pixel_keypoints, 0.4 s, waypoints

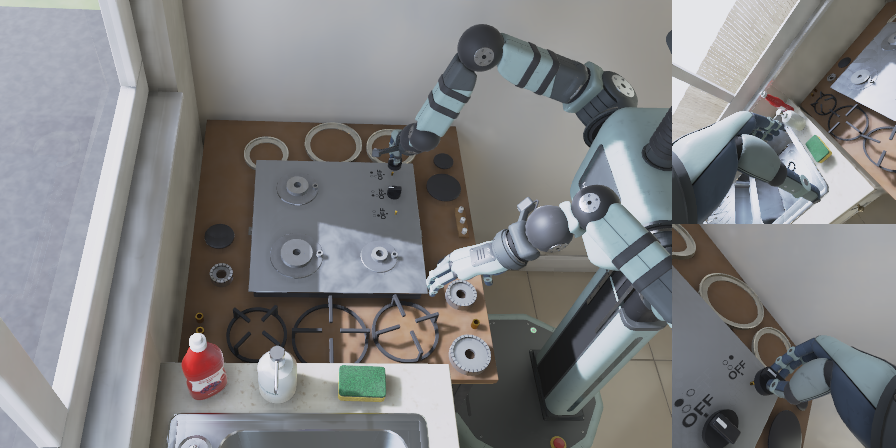R 152 -170 1745, -7 59 81, -4 -81 58, 7, tips 12 27 104, 20 46 105, 5 48 105, -8 36 47. L 213 98 1165, -6 58 81, 100 1 7, 81, tips 13 10 103, 18 -89 104, 3 -89 105, -11 -90 102. Base. Camera 1429, 6 -58 -81

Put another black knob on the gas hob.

R563362508555412511556404508t502516495i498492497m500493497r500500500 L638525500 B500500500
